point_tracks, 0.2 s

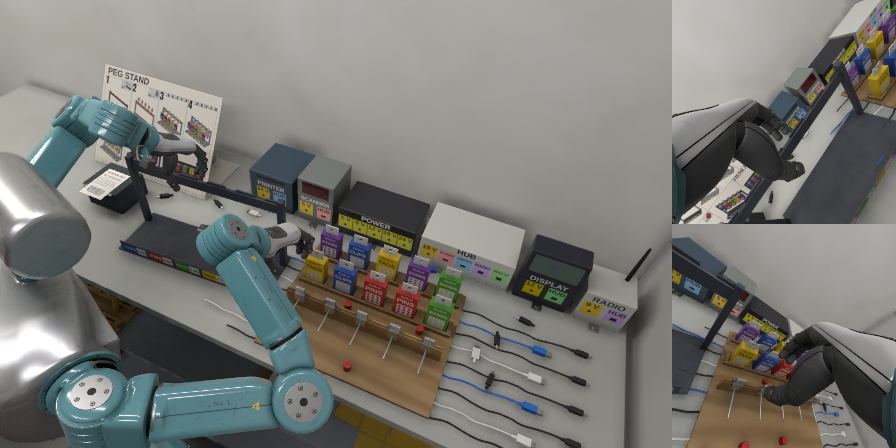R -97 75 971, 10 61 79, 73 -59 36, 49, tips 15 15 124, 21 79 125, 4 79 125. L -332 -102 1061, -1 69 73, -65 55 -52, 49, tips 15 -15 124, 21 -79 125, 4 -79 125. Base. Camera 948, 5 -71 -70
0: (276.0, 224.3, 0.876)
1: (274.7, 270.2, 0.958)
2: (300.4, 249.5, 0.983)
3: (0.015, 0.015, 0.124)
4: (0.021, 0.079, 0.125)
5: (0.004, 0.079, 0.125)
10: (174.4, 133.7, 0.974)
11: (174.5, 185.5, 1.043)
12: (199.6, 170.1, 1.080)
13: (0.015, -0.015, 0.124)
14: (0.021, -0.079, 0.125)
15: (0.004, -0.079, 0.125)
base: (0.000, 0.000, 0.000)

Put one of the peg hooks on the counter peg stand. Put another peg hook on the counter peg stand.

0: (276.0, 224.2, 0.877)
1: (274.7, 270.1, 0.959)
2: (300.4, 249.4, 0.983)
10: (182.1, 135.9, 0.974)
11: (179.7, 188.5, 1.039)
12: (204.2, 173.4, 1.079)
13: (0.015, -0.014, 0.124)
